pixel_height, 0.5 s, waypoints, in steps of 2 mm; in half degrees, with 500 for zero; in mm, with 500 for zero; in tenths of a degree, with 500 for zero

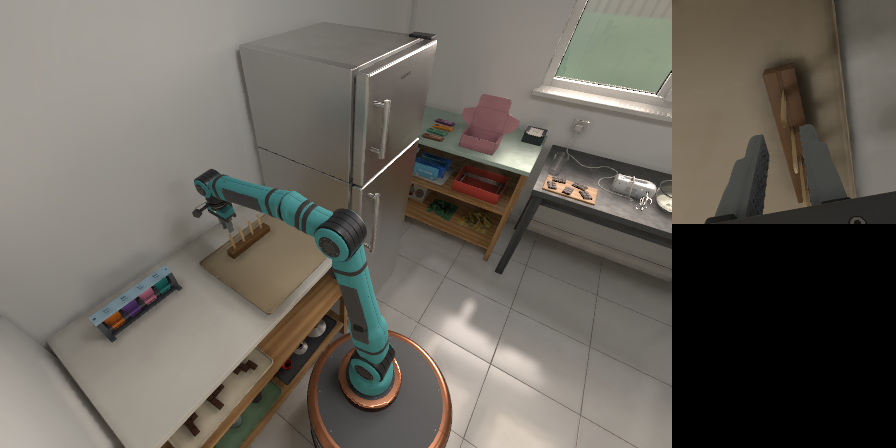R -443 875 943, 4 100 4, -81 1 59, 26. Base. Camera 1835, 0 67 74, 100 0 0

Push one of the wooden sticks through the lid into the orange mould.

R229234459500500501500 B500500500
